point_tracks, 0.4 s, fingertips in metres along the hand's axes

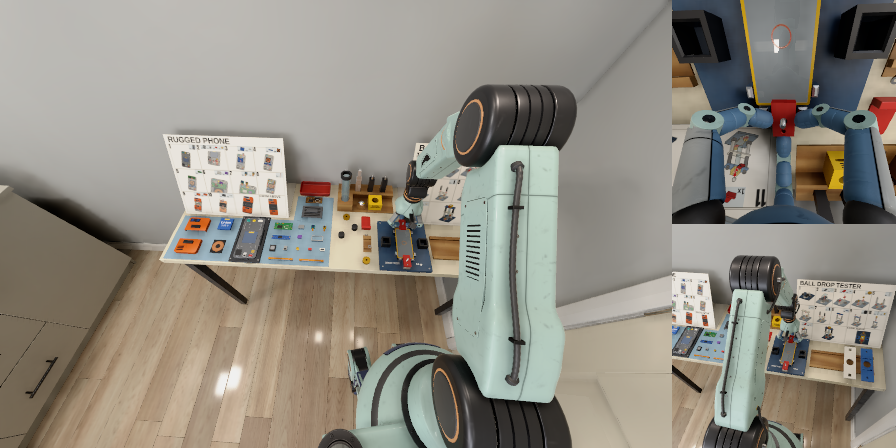R 251 -3 853, 1 57 82, -82 -46 33, 25, tips 0 -22 133, 18 11 133, -16 9 133. Base. Camera 744, 0 -55 -84
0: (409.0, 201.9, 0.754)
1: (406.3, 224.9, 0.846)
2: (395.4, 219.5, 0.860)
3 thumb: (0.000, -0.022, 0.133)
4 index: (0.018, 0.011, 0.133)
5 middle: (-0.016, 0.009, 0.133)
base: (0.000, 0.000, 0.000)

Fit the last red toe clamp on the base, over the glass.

0: (408.8, 202.4, 0.756)
1: (404.2, 224.3, 0.851)
2: (397.0, 220.8, 0.860)
3 thumb: (0.000, -0.019, 0.131)
4 index: (0.014, 0.006, 0.130)
5 middle: (-0.014, 0.008, 0.131)
